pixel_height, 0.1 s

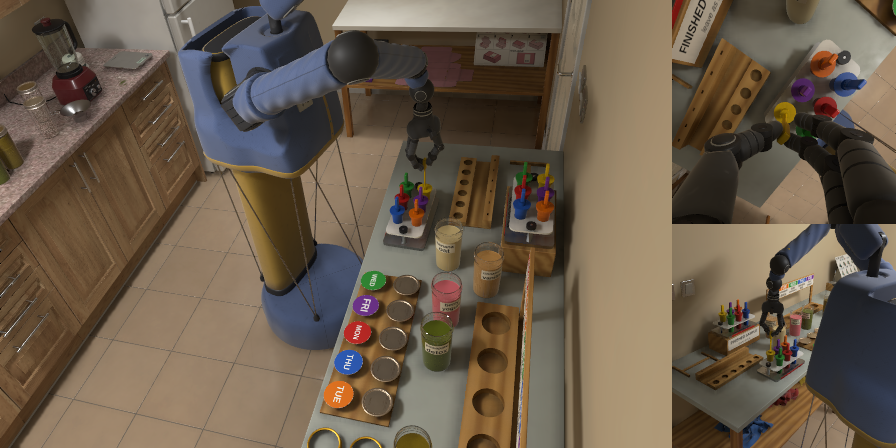R 169 1165 1535, 3 100 -4, -97 2 -25, 7, tips 0 -13 177, 15 22 178, -15 10 177. Base. Camera 1397, -8 68 73, 99 11 0

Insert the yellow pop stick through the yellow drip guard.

R424161230500500500493t500509497i500500500m500488494
